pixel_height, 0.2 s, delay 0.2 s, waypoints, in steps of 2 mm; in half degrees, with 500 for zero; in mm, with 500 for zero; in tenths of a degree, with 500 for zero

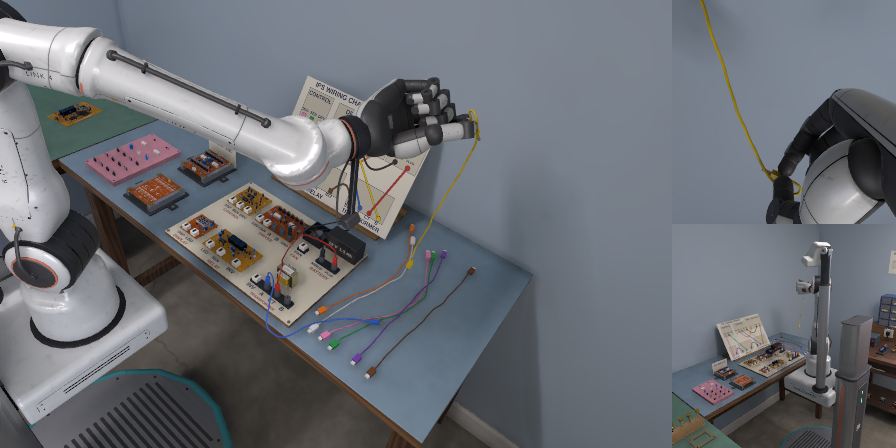R 258 348 651, 95 -30 -7, 15 29 94, 0, tips 24 54 155, 26 77 157, 10 64 89, -15 61 80, -31 59 72. Base. Camera 1719, 7 66 74, 99 -11 0

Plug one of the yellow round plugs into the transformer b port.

R510177660495499500500t506514492i503488492m500500498r500500498l500501499 B500500500
